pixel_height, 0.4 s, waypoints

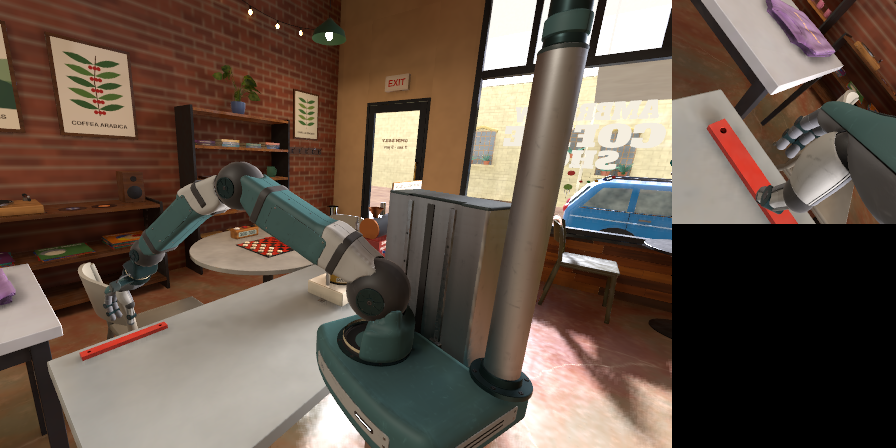R -580 468 757, 1 100 0, -92 1 38, 49, tips 15 15 124, 21 79 126, 4 79 125. Base. Camera 550, 1 22 97, 100 -4 0

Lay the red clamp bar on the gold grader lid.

R126336015501501501499t500500500i500500500m500500500 B500500500
